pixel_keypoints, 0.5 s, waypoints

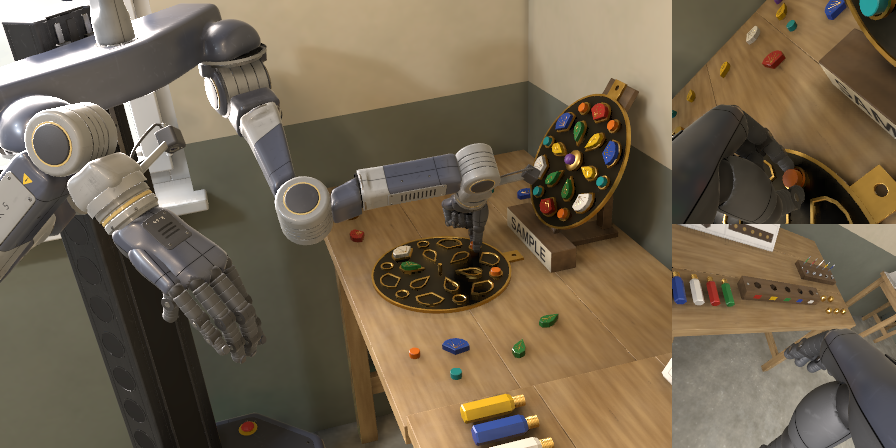R -133 107 773, 12 87 47, 84 16 -51, 96, tips 15 -12 123, 21 106 124, 4 106 125, -13 107 122, -28 104 102. L 272 33 1430, 12 87 47, 7 46 -88, 8, tips 15 -30 125, 16 -60 125, 6 -45 62, -10 -43 56, -22 -41 51. Base. Camera 752, -12 -88 -47

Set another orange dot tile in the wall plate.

R351501500335630500418668500 L634444501638532498634519503t500503499i498490500m500501509r500502508l500501504 B500500500
